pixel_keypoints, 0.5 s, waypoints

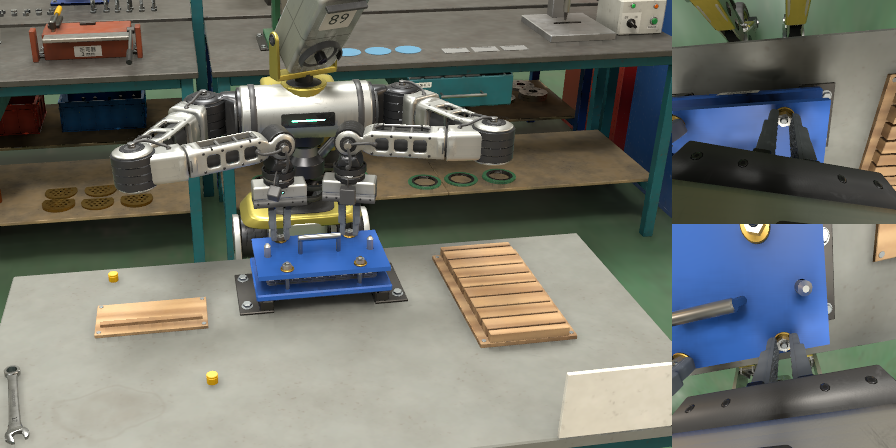R -119 21 1928, -1 89 45, -98 8 -17, 16. L 29 10 1952, 0 89 46, 99 6 -12, 16. Base. Camera 1002, 1 -89 -45

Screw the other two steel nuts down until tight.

R442435501454512499432512503 L513429500523507497501502503 B500500500
